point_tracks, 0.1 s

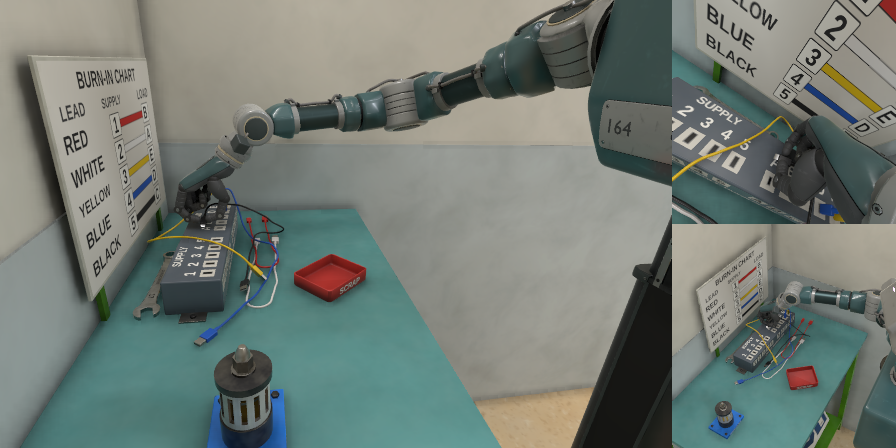R -268 0 765, -4 95 31, -98 2 -17, 2, tips 18 34 107, 19 56 108, 7 45 64, -11 42 57, -22 41 51. Base. Camera 1194, 4 -92 -39
0: (197.0, 163.2, 0.727)
1: (207.4, 222.8, 0.766)
2: (195.9, 223.0, 0.763)
3: (0.018, 0.034, 0.107)
4: (0.019, 0.056, 0.108)
5: (0.007, 0.045, 0.064)
6: (-0.011, 0.042, 0.057)
7: (-0.022, 0.041, 0.051)
base: (0.000, 0.000, 0.000)

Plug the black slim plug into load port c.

0: (197.3, 165.8, 0.729)
1: (207.2, 225.1, 0.769)
2: (196.6, 225.3, 0.765)
3: (0.018, 0.039, 0.105)
4: (0.019, 0.051, 0.105)
6: (-0.011, 0.043, 0.057)
7: (-0.021, 0.041, 0.051)
